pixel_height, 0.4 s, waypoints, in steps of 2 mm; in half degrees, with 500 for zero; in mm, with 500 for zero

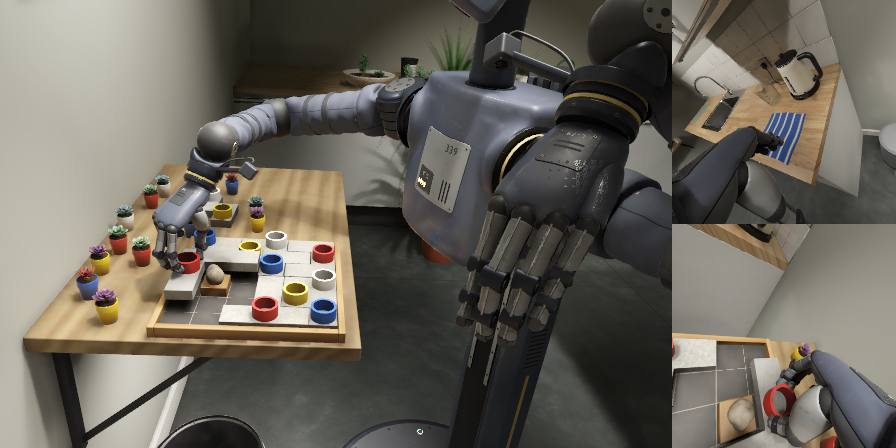R -242 479 817, 4 100 1, -62 4 -78, 35, tips 14 20 124, 23 69 125, 5 71 125, -10 43 56, -22 42 51. L 155 220 359, 0 100 0, 68 0 74, 96, tips 15 12 123, 21 -106 124, 4 -106 125, -13 -107 122, -28 -104 102. Camera 1410, 3 43 90, 100 -6 0

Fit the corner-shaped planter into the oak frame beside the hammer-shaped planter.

R187262463501500500485t505541484i498481494m500480493r500500500l501498501 L509286595500501500500
